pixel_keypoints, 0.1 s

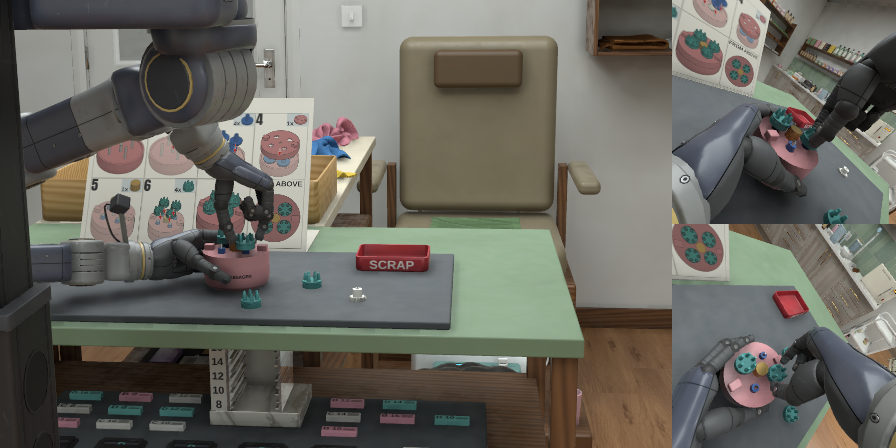R -139 14 1729, 1 98 22, 89 -11 44, 17, tips 15 24 124, 15 69 126, 6 43 74, -10 40 67, -22 39 59. L -156 59 1757, 94 28 -17, -27 39 -88, 96, tips 14 11 123, 22 -110 121, 4 -105 126, -12 -103 123, -28 -101 104. Base. Camera 485, -1 -98 -22

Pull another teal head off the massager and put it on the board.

R407398500399514501419511500t500502500i500497500m500500500r500500499l500500500 L331524500388578502412536499t499485503i497505502m500510501r502505501l500499500
